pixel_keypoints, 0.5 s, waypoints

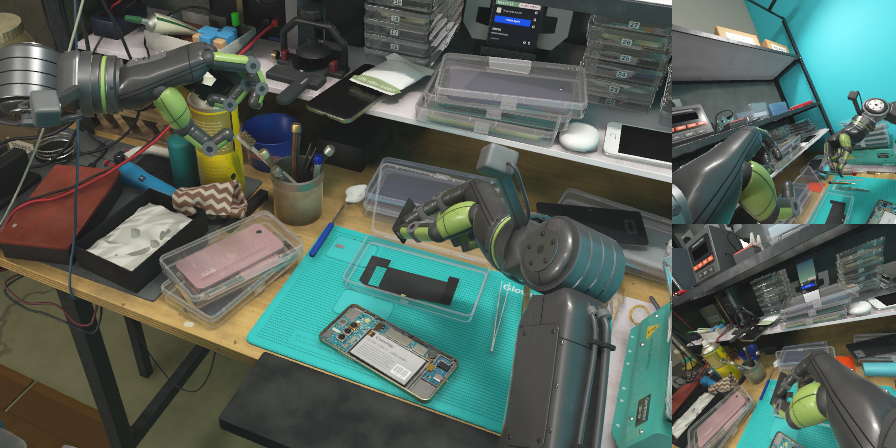R 83 1 772, -76 21 62, 41 -58 70, 0, tips 15 37 124, 17 55 125, 7 45 63, -10 43 56, -22 42 50. L -92 -106 749, 74 55 38, -65 73 20, 18, tips 17 -24 107, 17 -70 108, 6 -43 74, -10 -40 66, -21 -39 60. Camera 642, 0 -78 -63

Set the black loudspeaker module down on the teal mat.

R661492488545486459553466464t501509497i501490496m500500500r500500500l500500500 L322269515418378479432339467t500500499i500500500m500500500r499500500l501500500
